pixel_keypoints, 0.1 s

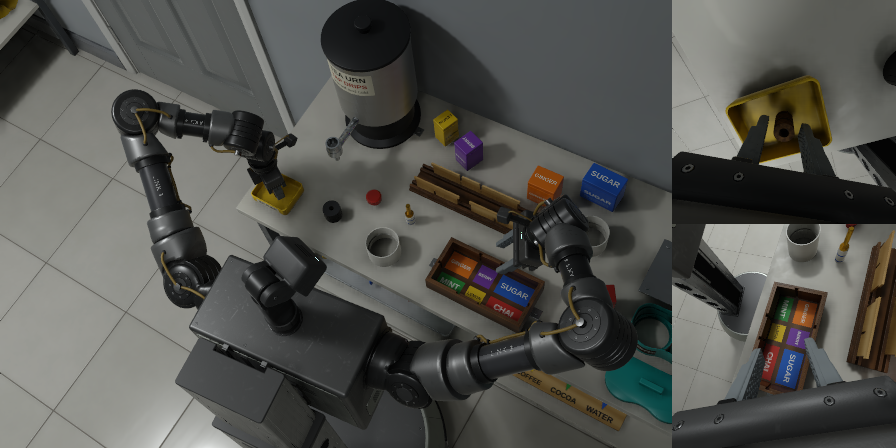R 355 70 1743, -38 38 84, 9 -89 44, 50. L -151 -91 2071, 17 45 88, 43 77 -47, 38. Base. Camera 2540, -17 -45 -88

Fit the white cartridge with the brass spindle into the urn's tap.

R697516500665570500665525500 L427406495 B500500500
